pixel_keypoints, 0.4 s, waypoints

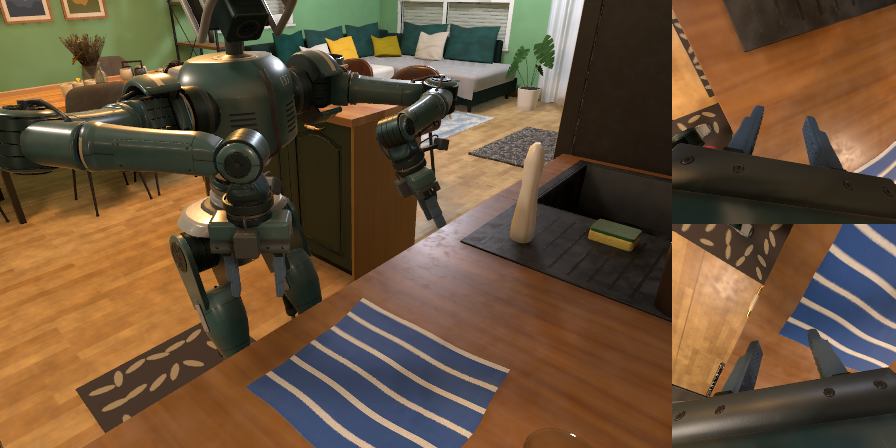R -118 96 716, 2 89 46, 100 -1 -3, 56. L 212 -14 1014, 45 82 34, 18 29 -94, 48. Camera 566, -2 -89 -46

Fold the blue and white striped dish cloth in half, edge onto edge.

R414521495402620503442629485 L561439451584522468567510458
